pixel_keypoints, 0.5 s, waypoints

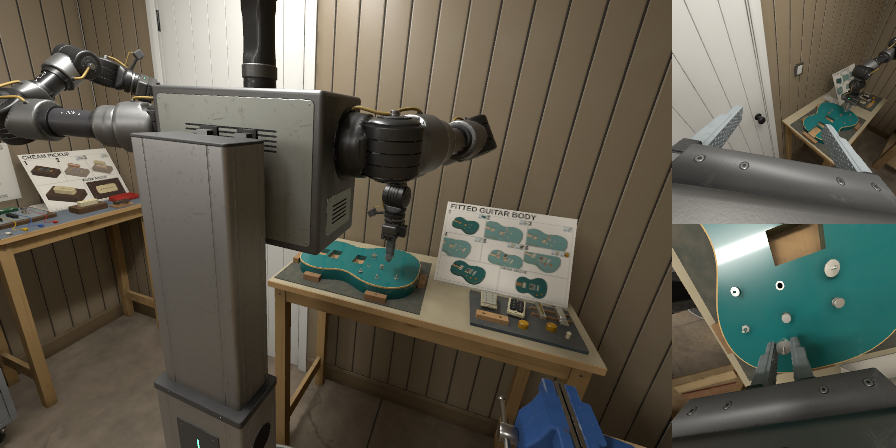R 184 106 1093, -5 94 33, 42 -28 86, 19. L -517 -414 1061, 82 17 55, 39 55 -74, 110. Base. Camera 1422, 6 -94 -33

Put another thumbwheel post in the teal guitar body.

R536491536535542539533537532 L303291500
